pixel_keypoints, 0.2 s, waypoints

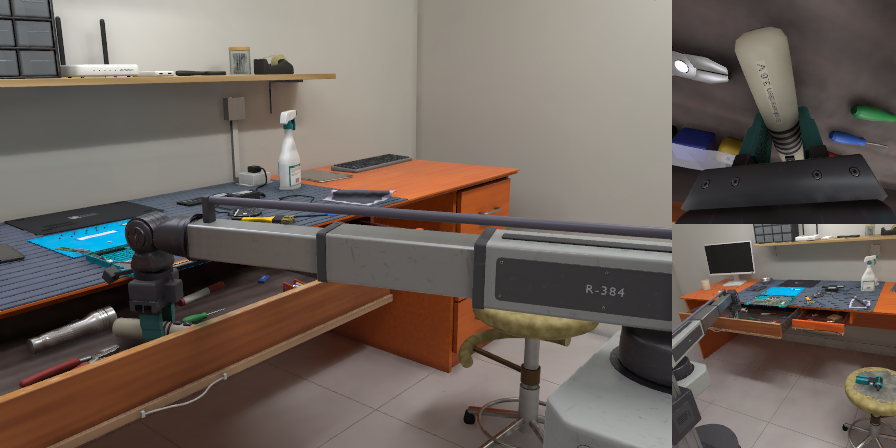R -329 194 1149, 2 97 23, 20 -23 95, 34. Base. Camera 1147, -2 -97 -24

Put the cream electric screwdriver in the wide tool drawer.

R317568502321662516326656487 B500500500
